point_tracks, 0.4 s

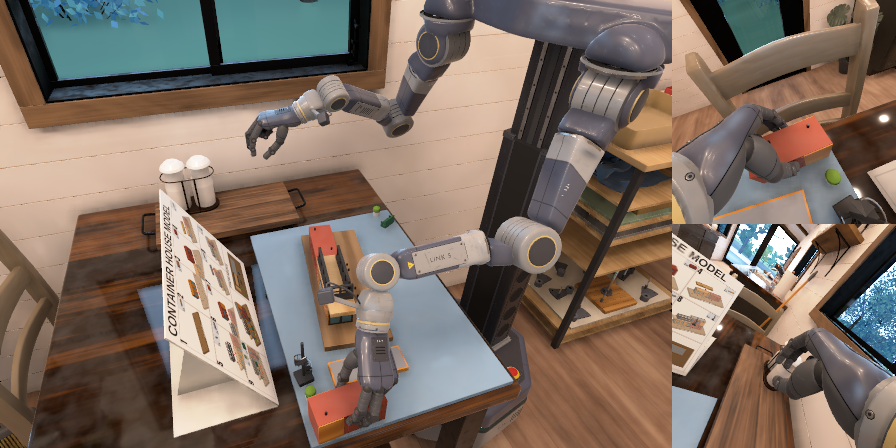R -195 -186 1135, -44 77 45, -88 -26 -41, 18, tips 15 30 125, 24 64 126, 6 63 126, -10 40 66, -21 39 59. L 22 315 781, -38 81 45, -35 -57 74, 50, tips 16 -15 125, 24 -80 125, 6 -80 125, -10 -40 60, -21 -40 54. Base. Camera 787, 1 -80 -61
0: (277.2, 109.7, 1.080)
1: (266.5, 153.5, 1.143)
2: (252.6, 148.8, 1.127)
3: (0.015, 0.030, 0.125)
4: (0.024, 0.064, 0.126)
5: (0.006, 0.063, 0.126)
6: (-0.010, 0.040, 0.066)
7: (-0.021, 0.039, 0.059)
10: (375.8, 354.7, 0.727)
11: (340.2, 383.7, 0.807)
12: (354.9, 418.2, 0.755)
13: (0.016, -0.015, 0.125)
14: (0.024, -0.080, 0.125)
15: (0.006, -0.080, 0.125)
16: (-0.010, -0.040, 0.060)
17: (-0.021, -0.040, 0.054)
base: (0.000, 0.000, 0.000)

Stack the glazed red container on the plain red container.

5: (0.006, 0.064, 0.126)
6: (-0.010, 0.041, 0.066)
7: (-0.021, 0.040, 0.059)
10: (375.8, 351.3, 0.723)
11: (341.4, 384.2, 0.797)
12: (353.1, 411.5, 0.756)
13: (0.016, -0.032, 0.121)
14: (0.022, -0.070, 0.124)
15: (0.006, -0.071, 0.123)
16: (-0.010, -0.042, 0.056)
17: (-0.021, -0.041, 0.052)
